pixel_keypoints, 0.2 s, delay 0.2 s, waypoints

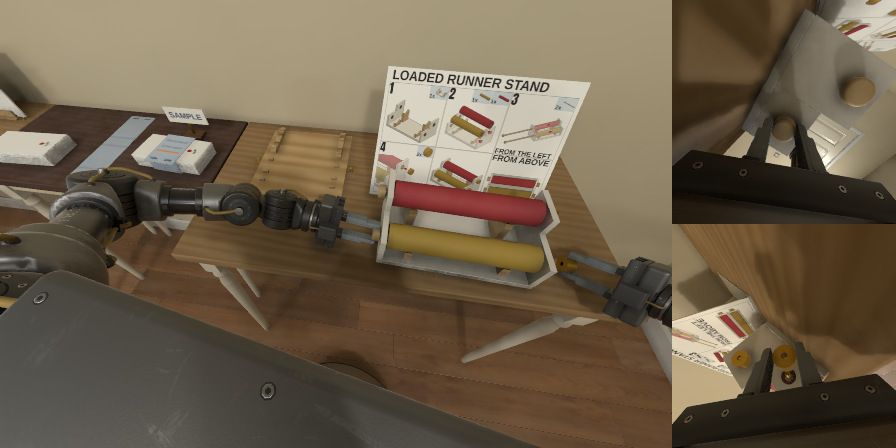R 489 86 540, -46 -35 82, -11 94 34, 30. L 79 18 576, 97 24 0, 19 -78 -60, 31. Base. Camera 527, 0 -59 -81

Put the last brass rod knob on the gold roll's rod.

R809609480727551493723564474 L483491500538499502532522496
